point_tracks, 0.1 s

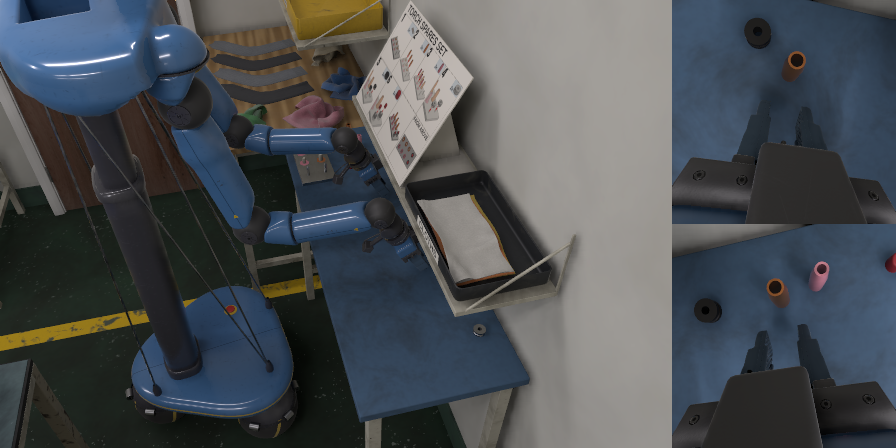R 223 96 1595, 53 55 65, 21 66 -72, 30. L 140 -112 1828, 52 55 66, 22 66 -72, 30. Base. Camera 1196, -4 -74 -68
0: (398.4, 235.1, 1.517)
1: (416.1, 252.6, 1.613)
2: (422.1, 265.8, 1.577)
10: (361.6, 162.0, 1.750)
11: (383.2, 191.4, 1.810)
12: (378.7, 181.3, 1.846)
base: (0.000, 0.000, 0.000)

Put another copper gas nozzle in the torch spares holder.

0: (405.8, 235.5, 1.523)
1: (423.1, 252.9, 1.620)
2: (429.2, 266.0, 1.583)
10: (368.7, 162.2, 1.758)
11: (390.2, 191.5, 1.817)
12: (385.6, 181.5, 1.854)
